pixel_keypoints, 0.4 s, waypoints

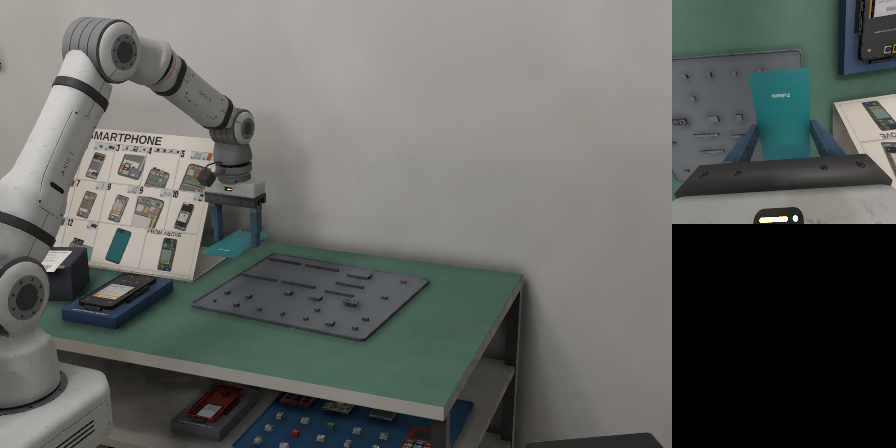R -194 27 1924, 1 95 32, -90 -13 41, 73. Base. Camera 1539, -1 -95 -31

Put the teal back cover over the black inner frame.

R313446470337540472298532469
